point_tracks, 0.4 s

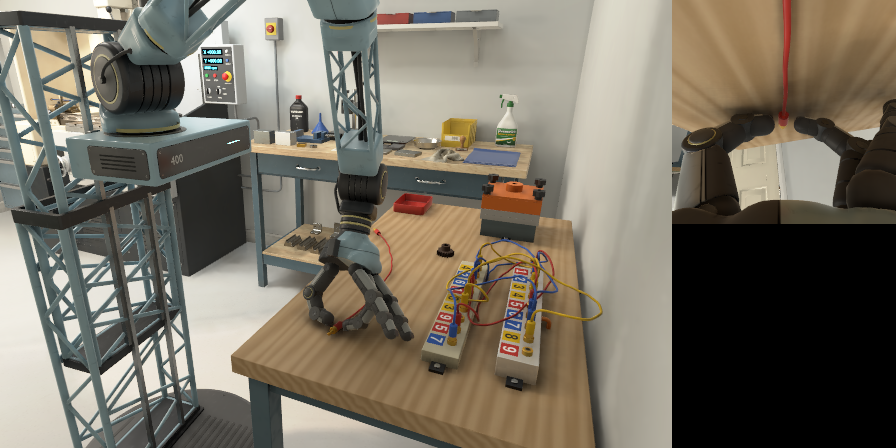R 2 188 825, -18 97 -18, 82 5 -58, 23, tips 0 -24 156, 30 124 157, 0 23 160, -30 124 157. Base. Camera 1350, 0 -94 -35
0: (347.8, 261.3, 0.846)
1: (326.5, 323.7, 0.837)
2: (345.8, 328.0, 0.812)
3: (0.000, -0.024, 0.156)
4: (0.030, 0.124, 0.157)
5: (0.000, 0.023, 0.160)
6: (-0.030, 0.124, 0.157)
base: (0.000, 0.000, 0.000)

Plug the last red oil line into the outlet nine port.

0: (348.2, 264.8, 0.849)
1: (326.7, 327.0, 0.840)
2: (346.9, 331.5, 0.814)
3: (0.000, -0.026, 0.160)
